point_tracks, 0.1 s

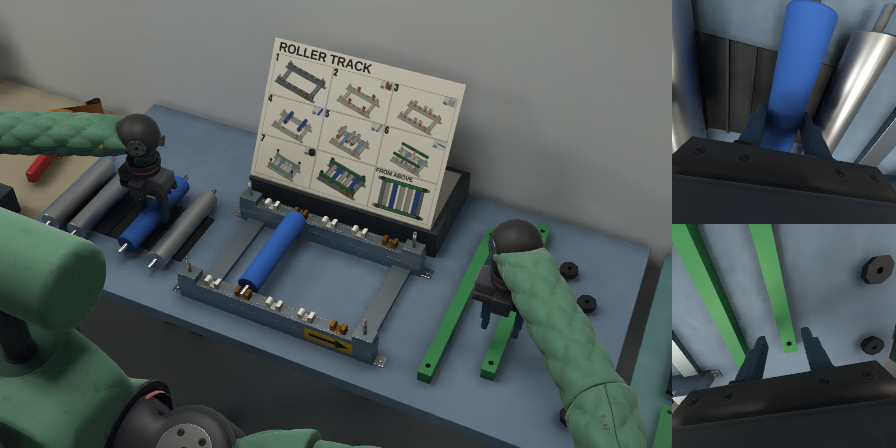R 299 185 1584, 1 72 69, 92 27 -30, 46. L -390 -25 1875, 1 72 69, 90 29 -32, 43. Base. Camera 1322, -1 -72 -69
0: (508.1, 280.3, 1.501)
1: (482.3, 319.4, 1.594)
2: (517.7, 330.5, 1.574)
10: (144.4, 168.6, 1.791)
11: (166.1, 215.4, 1.865)
12: (141.4, 207.0, 1.885)
base: (0.000, 0.000, 0.000)

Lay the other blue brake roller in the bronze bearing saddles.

0: (508.0, 280.8, 1.500)
1: (482.2, 319.8, 1.593)
2: (517.5, 330.9, 1.574)
10: (140.5, 149.3, 1.754)
11: (160.6, 197.1, 1.829)
12: (139.4, 190.1, 1.845)
